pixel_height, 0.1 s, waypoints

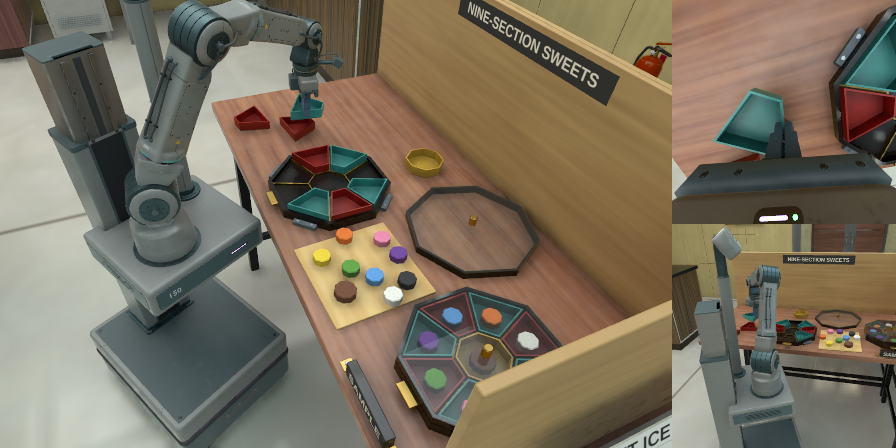R -65 702 1197, 0 100 1, 24 1 -97, 2. Base. Camera 790, 2 69 72, 100 -3 0

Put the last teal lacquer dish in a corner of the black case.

R295139090500514500498 B500500500
